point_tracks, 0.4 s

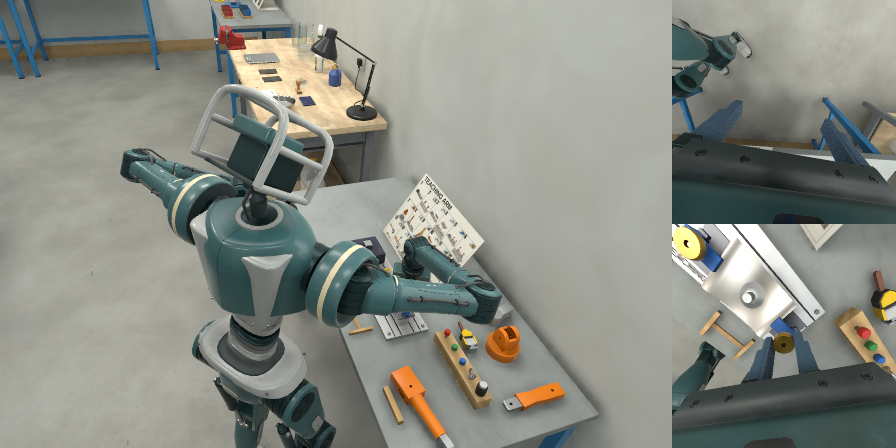R 222 230 1437, -5 77 63, 98 17 -13, 27. L -311 49 1567, -4 78 62, -17 -62 77, 110. Base. Camera 1956, 5 -78 -62
0: (411.3, 268.8, 1.361)
1: (398.1, 294.4, 1.440)
2: (413.0, 297.2, 1.434)
10: (241.7, 209.2, 1.493)
11: (244.3, 225.4, 1.617)
12: (245.0, 249.7, 1.518)
base: (0.000, 0.000, 0.000)

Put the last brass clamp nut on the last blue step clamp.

0: (411.5, 270.1, 1.362)
1: (402.5, 296.6, 1.438)
2: (408.9, 297.9, 1.435)
10: (241.6, 209.2, 1.493)
11: (244.3, 225.3, 1.617)
12: (245.0, 249.7, 1.518)
